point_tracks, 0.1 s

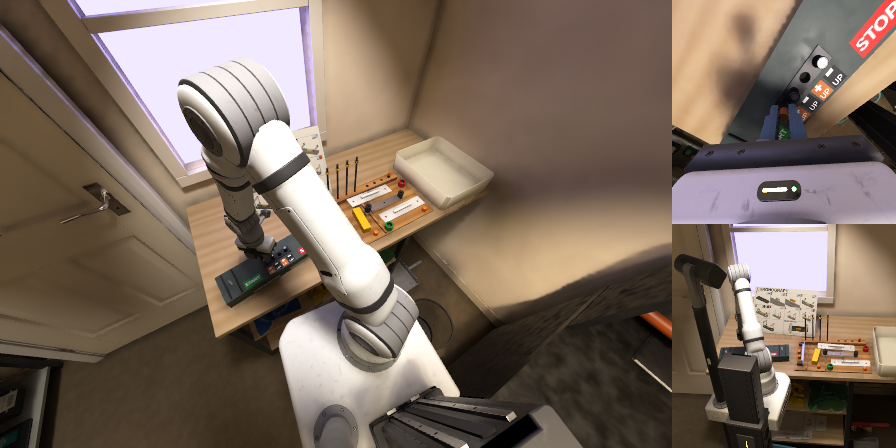R -248 118 775, 0 59 81, 98 18 -13, 13. Base. Head -23 54. Camera 776, 0 -59 -81
0: (252.9, 238.5, 0.678)
1: (258.9, 256.2, 0.777)
2: (267.8, 258.0, 0.773)
base: (0.000, 0.000, 0.000)
head: (-0.400, 0.939)

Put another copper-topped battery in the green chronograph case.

0: (254.2, 240.8, 0.689)
1: (261.6, 258.3, 0.787)
2: (267.0, 259.4, 0.785)
